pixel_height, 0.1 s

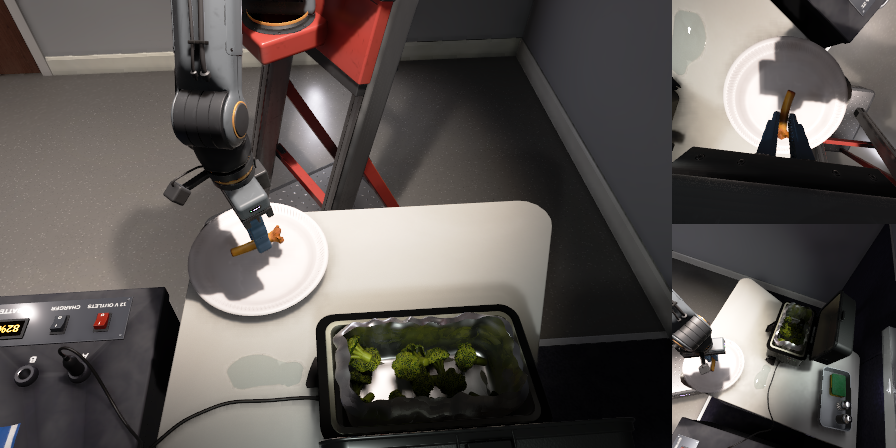R -133 671 532, 10 99 6, -52 0 85, 17. Camera 728, 0 76 64, 100 0 0

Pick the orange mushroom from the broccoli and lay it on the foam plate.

R260244040500500500499
